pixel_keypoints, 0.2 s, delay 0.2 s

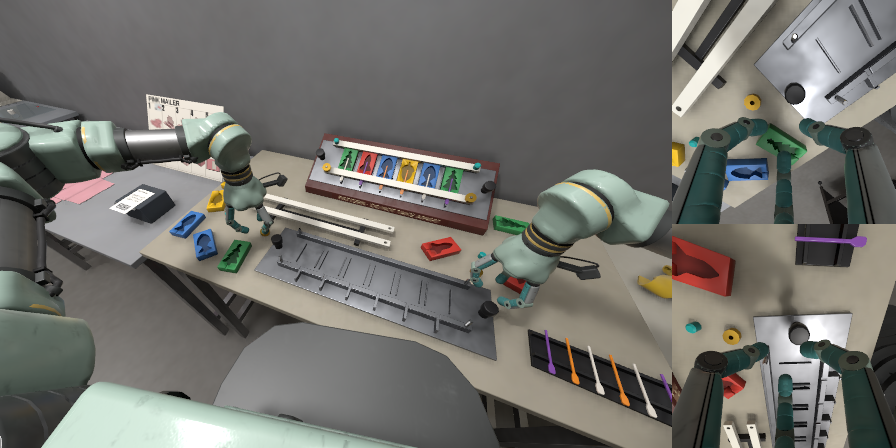R 344 135 485, 0 69 73, -80 43 -41, 42, tips 0 -29 146, 26 14 146, -24 16 147. L -211 3 597, 0 68 73, 83 40 -38, 42, tips 0 28 146, 24 -16 147, -26 -15 146. Base. Camera 540, 0 -69 -73

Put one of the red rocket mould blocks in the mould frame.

R653479655625519636631545620t500500500i500501500m499500500 L343441501380492529352499472t500500500i500501500m500501500 B500500500
